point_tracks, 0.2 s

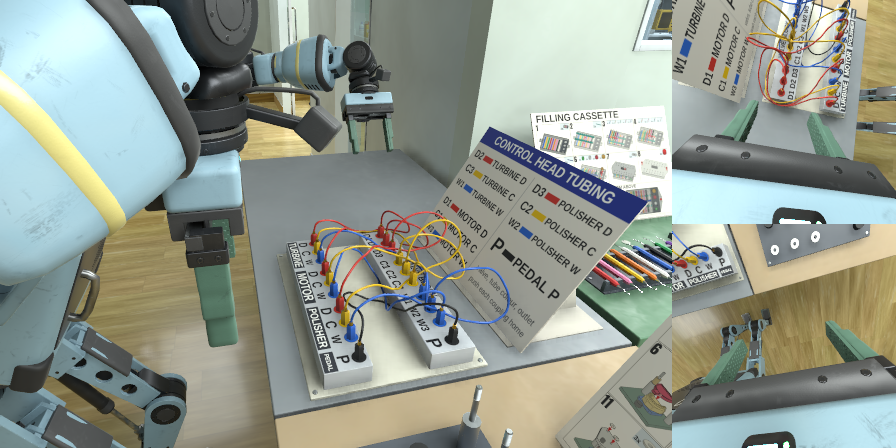R -96 49 364, -1 88 47, 22 46 -86, 110. L 83 -174 975, 13 98 -13, -97 10 -22, 69. Base. Camera 525, 1 -88 -47
0: (202.0, 142.9, 0.307)
1: (222.4, 242.4, 0.420)
2: (221.0, 332.9, 0.308)
10: (364.4, 96.1, 0.991)
11: (352.7, 147.3, 0.966)
12: (390.3, 144.9, 0.985)
base: (0.000, 0.000, 0.000)

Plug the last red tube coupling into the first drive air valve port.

done
